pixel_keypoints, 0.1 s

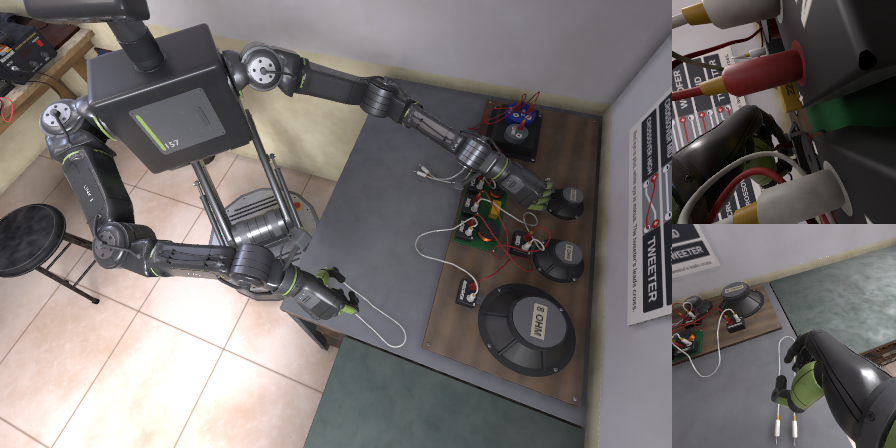R 27 132 705, 54 -7 84, 55 78 -29, 11, tips 18 28 107, 18 65 107, 7 44 74, -10 40 66, -22 39 59. L 525 -76 847, 89 -1 45, -26 -82 50, 0, tips 15 -36 106, 19 -55 109, 7 -45 65, -10 -43 57, -22 -42 51. Base. Camera 807, -9 -46 -88

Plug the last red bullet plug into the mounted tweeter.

R478613500506580501517602499t500500500i500500500m500500499r500500500l501500500 L673451499701447501707460497t503503501i499494499m500502509r500502505l501502505 B500500500
